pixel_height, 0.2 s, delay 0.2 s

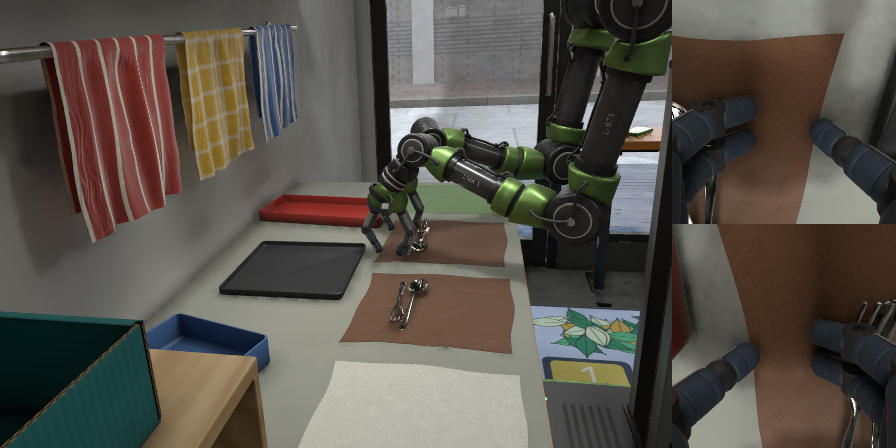R 131 498 1390, 0 100 0, 97 0 -23, 31, tips 0 -24 144, 12 24 146, -12 24 146. L 90 498 1247, 0 100 0, -97 0 24, 32, tips 0 24 145, 12 -24 146, -12 -25 146. Base. Camera 515, -2 33 94, 100 6 0

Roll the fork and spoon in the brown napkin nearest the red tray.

R401225014500500500494t500503501i500496501m500495501 L390247014500500500492t500496501i500504501m500504501 B500500500
